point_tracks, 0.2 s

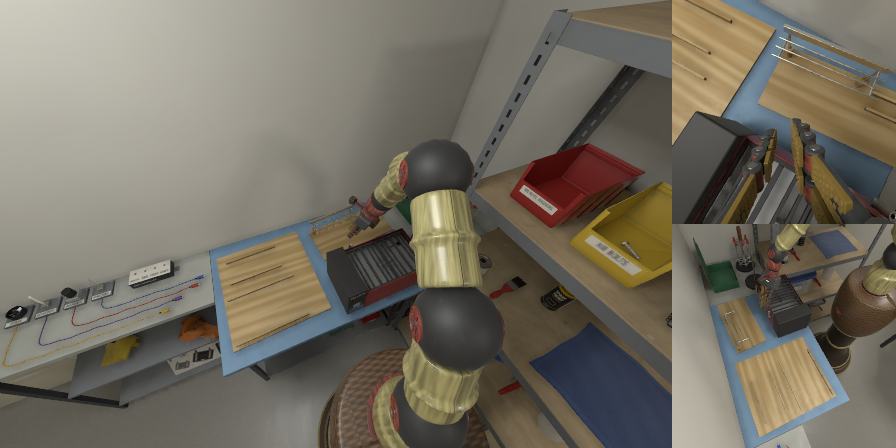R 71 36 1056, -31 43 85, 55 -64 53, 19. Base. Camera 1049, 0 -65 -76
0: (363.2, 218.8, 0.955)
1: (349.2, 234.4, 1.046)
2: (354.0, 228.4, 1.067)
base: (0.000, 0.000, 0.000)

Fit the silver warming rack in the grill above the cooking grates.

0: (357.8, 210.5, 0.973)
1: (345.8, 228.7, 1.060)
2: (349.2, 222.2, 1.082)
